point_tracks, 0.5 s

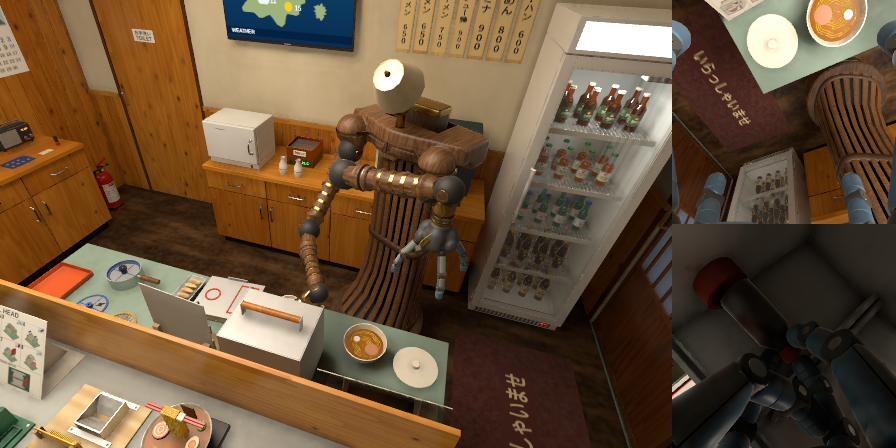R -309 427 1435, -85 53 -5, -38 -67 -64, 0, tips 0 34 121, 17 0 183, 0 25 179, -17 0 183. L 295 136 1132, -3 80 60, -100 1 -6, 195, tips 0 110 179, 110 0 179, 0 -110 179, -110 0 179. Base. Camera 1319, 3 -80 -60
0: (283.3, 313.8, 1.442)
1: (258.8, 331.2, 1.442)
2: (256.2, 328.8, 1.429)
3: (0.000, 0.034, 0.121)
4: (0.017, 0.000, 0.183)
5: (0.000, 0.025, 0.179)
6: (-0.017, 0.000, 0.183)
10: (436.1, 236.9, 1.060)
11: (394.7, 266.8, 1.126)
12: (461.9, 265.9, 1.138)
13: (0.000, 0.110, 0.179)
14: (0.110, 0.000, 0.179)
15: (0.000, -0.110, 0.179)
16: (-0.110, 0.000, 0.179)
base: (0.000, 0.000, 0.000)

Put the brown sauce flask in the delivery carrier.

0: (284.5, 313.6, 1.442)
1: (259.6, 330.6, 1.439)
2: (257.1, 328.1, 1.427)
4: (0.008, 0.001, 0.179)
5: (0.000, 0.026, 0.179)
6: (-0.008, 0.000, 0.179)
10: (436.1, 236.9, 1.060)
11: (394.7, 266.8, 1.126)
12: (462.0, 265.9, 1.138)
